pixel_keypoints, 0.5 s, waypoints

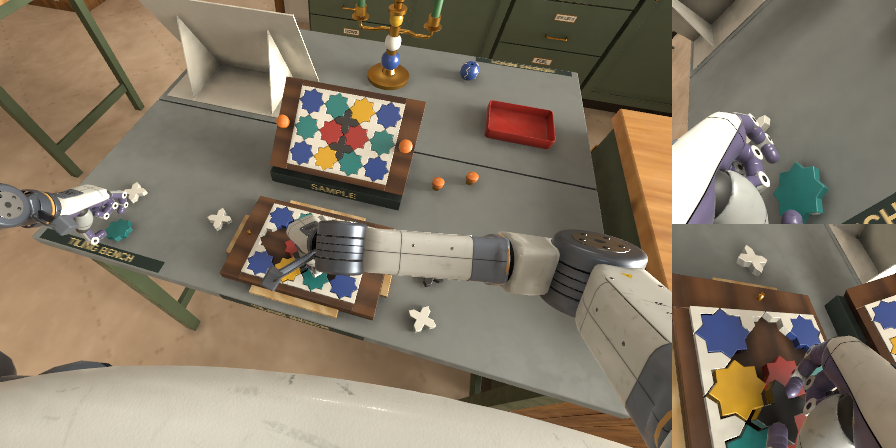R -59 69 664, 0 54 84, -51 -72 47, 15, tips 17 25 108, 17 66 108, 6 45 63, -10 42 56, -22 42 51. L -484 2 721, 0 54 84, -30 80 -51, 28, tips 16 -17 107, 16 -77 107, 6 -43 74, -10 -40 66, -21 -39 60. Head 8 57. Camera 631, 0 -54 -84

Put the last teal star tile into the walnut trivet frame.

R465505514472557517468546506t502518492i503484491m500499500r500499501l501499500 L247455511274519507290490512t500502501i500499500m500500500r500500499l499500499
